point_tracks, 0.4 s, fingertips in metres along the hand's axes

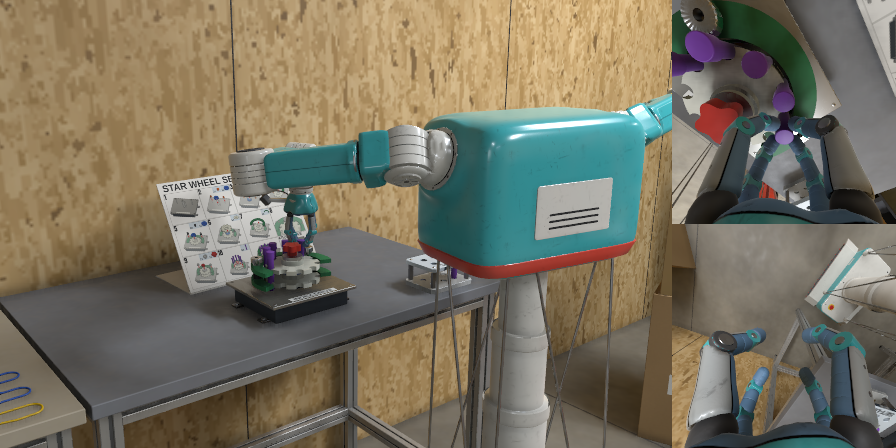R 633 -10 1957, 2 97 26, -96 8 -25, 56, tips 0 -35 123, 34 0 123, 0 35 123, -34 0 123. L -88 43 1802, -2 96 27, -72 -20 67, 18, tips 0 16 122, 15 0 122, 0 -15 122, -16 0 122. Base. Camera 1494, 0 -97 -25
0: (572.2, 175.8, 1.926)
1: (581.5, 218.3, 1.966)
2: (556.7, 220.6, 1.947)
3 thumb: (0.000, -0.035, 0.123)
4 index: (0.034, 0.000, 0.123)
5 middle: (0.000, 0.035, 0.123)
6 ring: (-0.034, 0.000, 0.123)
10: (299.9, 193.5, 1.769)
11: (294.7, 238.8, 1.814)
12: (305.0, 242.1, 1.789)
13 thumb: (0.000, 0.016, 0.122)
14 index: (0.015, 0.000, 0.122)
15 middle: (0.000, -0.015, 0.122)
16 ring: (-0.016, 0.000, 0.122)
base: (0.000, 0.000, 0.000)

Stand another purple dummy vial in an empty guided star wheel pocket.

0: (572.1, 175.8, 1.926)
1: (581.4, 218.3, 1.966)
2: (556.7, 220.6, 1.947)
4 index: (0.035, 0.000, 0.123)
5 middle: (0.000, 0.034, 0.123)
6 ring: (-0.034, 0.000, 0.124)
10: (299.9, 191.5, 1.767)
11: (294.2, 236.8, 1.813)
12: (305.4, 240.3, 1.786)
13 thumb: (0.000, 0.018, 0.122)
14 index: (0.017, 0.000, 0.122)
15 middle: (0.000, -0.017, 0.122)
16 ring: (-0.017, 0.000, 0.122)
